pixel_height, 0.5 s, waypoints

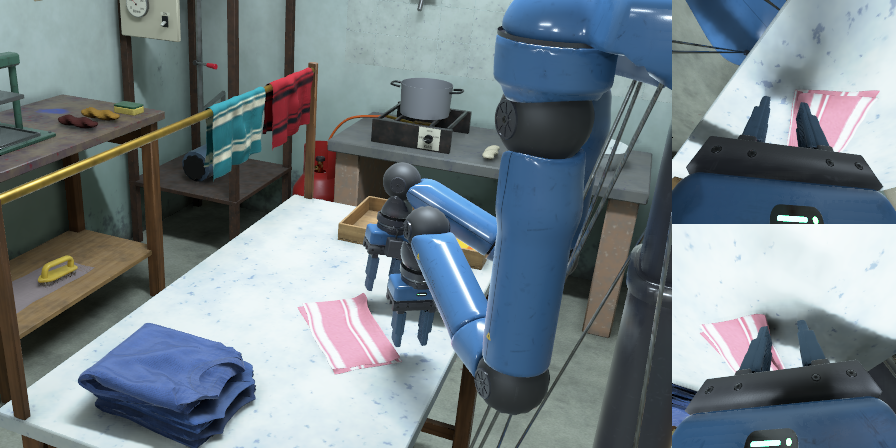R 126 716 1372, -13 99 -8, 97 14 19, 38. L 168 715 1168, -4 100 7, -98 -2 -20, 38. Base. Camera 759, 2 39 92, 100 -5 0

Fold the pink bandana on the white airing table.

R381282048499506500500 L406334049500507503500 B500500500
